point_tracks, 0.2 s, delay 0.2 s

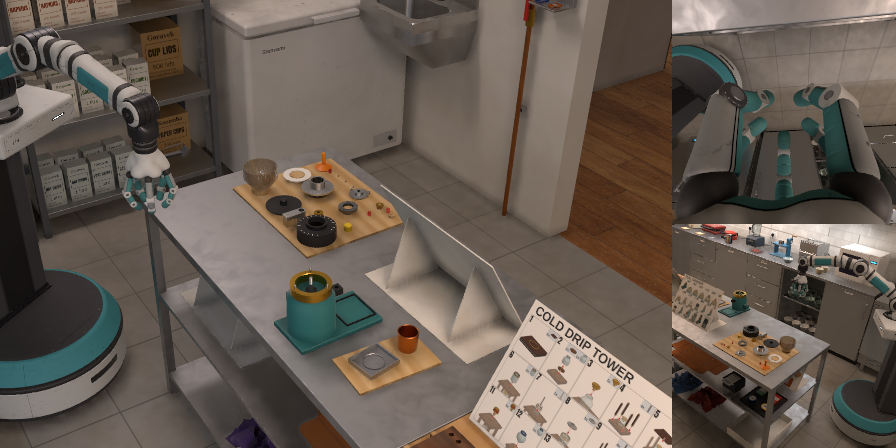R -461 -56 2174, -1 84 54, -43 49 -76, 48, tips 0 -32 147, 30 -10 146, 18 26 146, -19 26 146, -30 -10 146. Base. Camera 2146, 1 -84 -54
0: (145.8, 158.5, 2.109)
1: (158.9, 194.4, 2.200)
2: (142.9, 207.1, 2.148)
3: (0.000, -0.032, 0.147)
4: (0.030, -0.010, 0.146)
5: (0.018, 0.026, 0.146)
6: (-0.019, 0.026, 0.146)
7: (-0.030, -0.010, 0.146)
base: (0.000, 0.000, 0.000)

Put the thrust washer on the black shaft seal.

0: (145.8, 158.0, 2.110)
1: (158.8, 193.9, 2.201)
2: (142.8, 206.6, 2.149)
base: (0.030, 0.049, 0.001)
